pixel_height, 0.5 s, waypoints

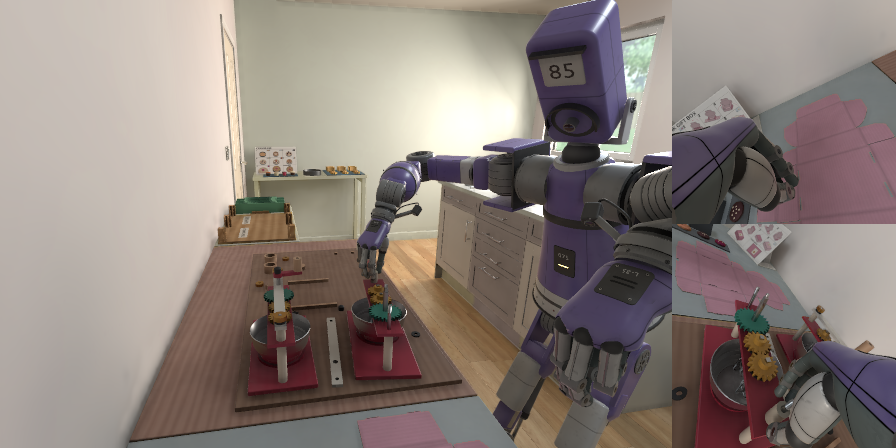R 103 391 904, -1 100 -1, -58 -2 -81, 29, tips 15 24 125, 24 69 126, 6 69 125, -10 41 64. L 253 268 320, 0 100 0, 87 0 49, 0, tips 14 -41 124, 24 -50 125, 6 -50 125, -10 -41 61. Base. Camera 542, 0 28 96, 100 0 0

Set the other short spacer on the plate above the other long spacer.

R374262177500500500499t500501500i500500500m500500500r500500502 L577386274t500497499i500501500m501502499r500500500 B500500500
